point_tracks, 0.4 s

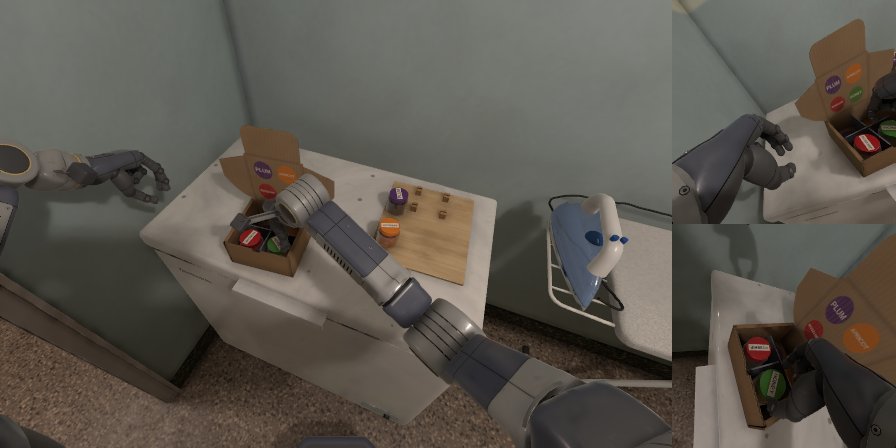R -133 28 718, -7 67 74, -45 -68 58, 34, tips 15 13 125, 15 81 125, 6 43 74, -10 40 66, -22 39 59. L -374 -67 649, 25 52 82, -28 85 -45, 17, tips 15 -31 124, 24 -63 126, 6 -63 125, -10 -40 66, -22 -39 59. Base. Head 0 49. Camera 659, 0 -65 -76
0: (273.7, 197.1, 0.630)
1: (281.5, 243.8, 0.703)
2: (273.4, 227.2, 0.734)
3: (0.015, 0.013, 0.125)
4: (0.015, 0.081, 0.125)
5: (0.006, 0.043, 0.074)
6: (-0.010, 0.040, 0.066)
7: (-0.022, 0.039, 0.059)
10: (106.8, 150.1, 0.551)
11: (151.0, 198.0, 0.641)
12: (160.6, 183.7, 0.658)
13: (0.015, -0.031, 0.124)
14: (0.024, -0.063, 0.126)
15: (0.006, -0.063, 0.125)
16: (-0.010, -0.040, 0.066)
17: (-0.022, -0.039, 0.059)
base: (0.000, 0.000, 0.000)
head: (0.001, 0.863)

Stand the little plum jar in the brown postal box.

0: (300.5, 194.3, 0.611)
1: (313.4, 239.8, 0.690)
2: (299.8, 221.0, 0.723)
3: (0.015, 0.007, 0.125)
4: (0.015, 0.087, 0.125)
5: (0.006, 0.043, 0.075)
7: (-0.021, 0.039, 0.059)
10: (106.9, 150.1, 0.551)
11: (151.0, 198.1, 0.641)
12: (160.6, 183.6, 0.658)
13: (0.015, -0.030, 0.124)
14: (0.023, -0.063, 0.126)
15: (0.007, -0.063, 0.126)
16: (-0.010, -0.040, 0.065)
17: (-0.021, -0.039, 0.059)
head: (0.002, 0.861)
